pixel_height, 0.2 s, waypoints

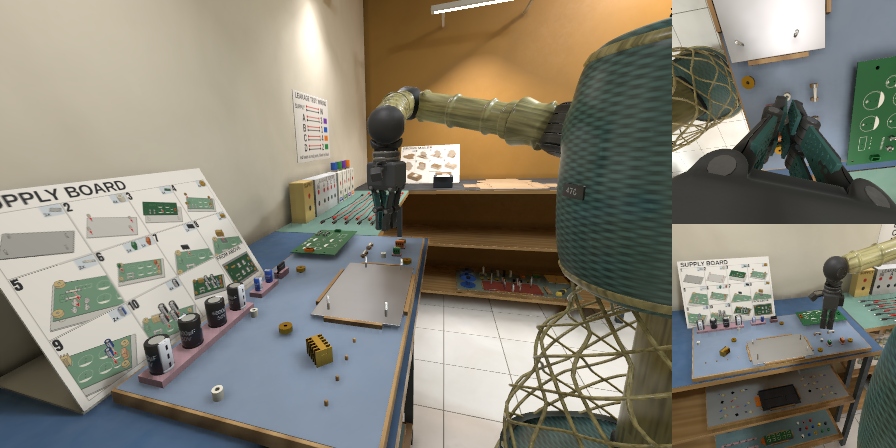R 115 190 759, -1 100 1, -73 -1 69, 5. Base. Camera 300, -1 24 97, 100 5 0

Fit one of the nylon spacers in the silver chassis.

R393229105499500500495 B500500500
